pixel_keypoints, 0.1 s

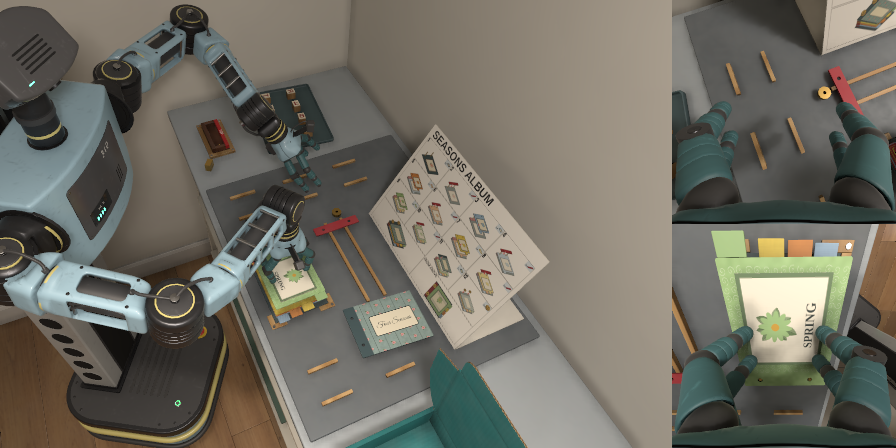R -114 97 1257, -4 61 79, -90 32 -30, 64, tips 19 -40 131, 19 41 131, -19 41 131, -19 -40 131. L -66 -147 1402, 54 50 68, 5 79 -61, 109, tips 19 62 131, 19 -63 131, -19 -62 131, -19 62 131. Base. Camera 1132, 4 -61 -79

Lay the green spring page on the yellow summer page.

R449517503464555501436571505t500519497i500471495m500471495r500528495 L446371500t500501500i500500500m500500500r500500500 B500500500
